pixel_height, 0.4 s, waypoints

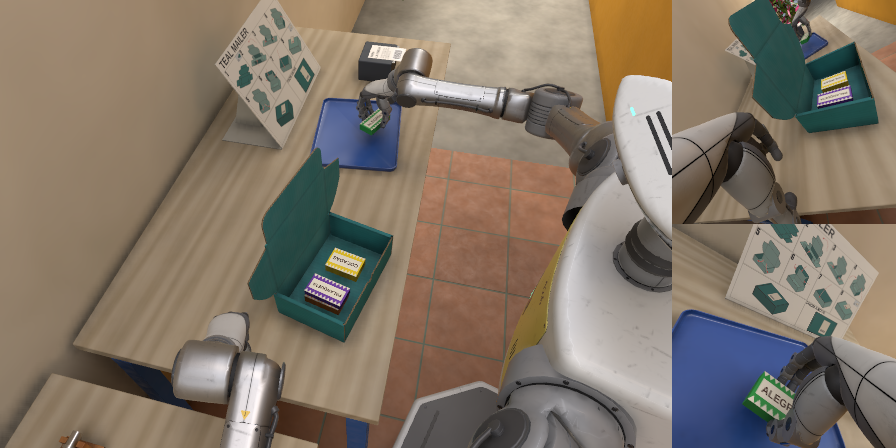R 82 897 1095, 0 100 0, -78 0 62, 40, tips 14 20 134, 25 77 136, 7 77 135, -11 75 132. L -189 819 351, 0 100 0, 11 0 -99, 28, tips 15 -20 122, 16 -82 124, 7 -47 80, -11 -44 71. Base. Camera 957, -2 78 62, 100 3 0

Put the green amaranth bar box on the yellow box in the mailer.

R377112126500480500485t501512498i499493499m500497499r500497499 L244354138500500500501t500501500i500500500m500500500r500500499 B500500500
